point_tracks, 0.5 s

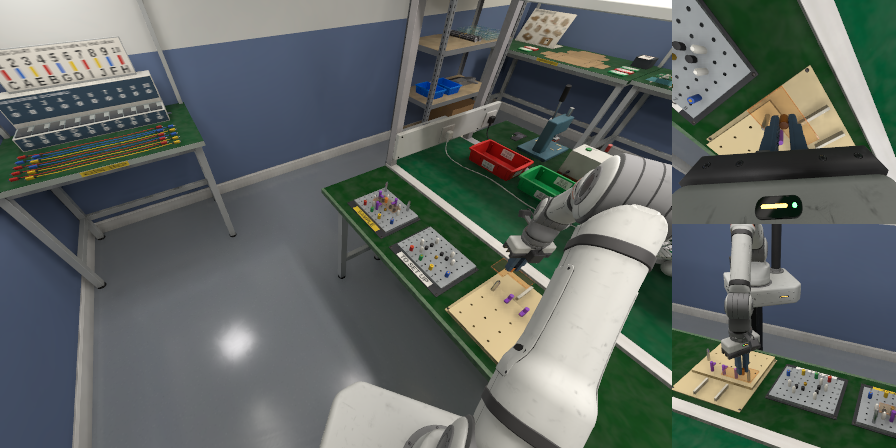R 545 132 842, 0 70 71, 100 -1 1, 13. Base. Camera 1551, 0 -70 -72
0: (532.2, 240.1, 0.757)
1: (506.9, 265.8, 0.842)
2: (517.4, 265.7, 0.842)
base: (0.000, 0.000, 0.000)

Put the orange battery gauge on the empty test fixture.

0: (486.0, 221.1, 0.805)
1: (467.3, 247.3, 0.890)
2: (475.4, 247.2, 0.891)
